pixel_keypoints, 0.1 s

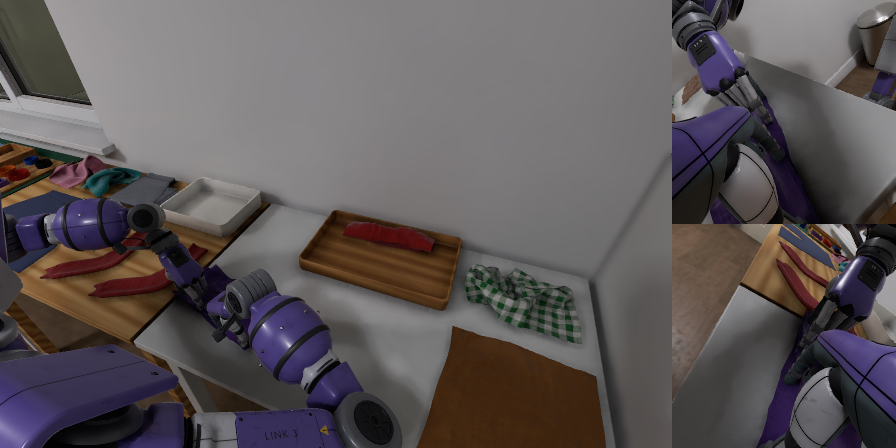R -237 243 786, 2 78 62, -79 -37 49, 45, tips 15 5 124, 15 88 126, 7 44 74, -10 40 66. L -356 185 866, 4 79 61, -78 -35 52, 46, tips 15 -5 124, 15 -88 125, 6 -43 74, -10 -41 66. Base. Camera 1468, -3 -79 -61

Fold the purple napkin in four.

R383611506406675503385651507t500500500i500500500m500500499r500500500 L342560505351605503364621507t500500500i500500500m500500500r500500500 B500500500
